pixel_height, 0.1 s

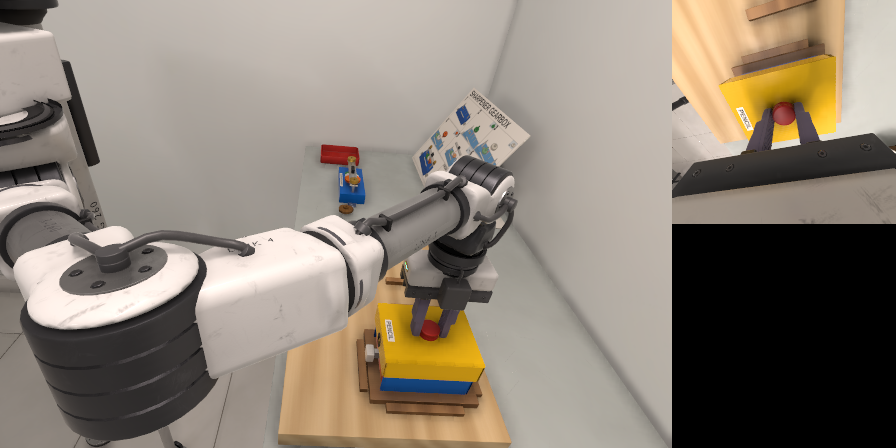R 176 418 373, -1 100 -3, 100 1 1, 29. Base. Camera 546, 5 56 83, 100 -9 0

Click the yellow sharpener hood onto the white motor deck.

R430324129500500501471 B500500500
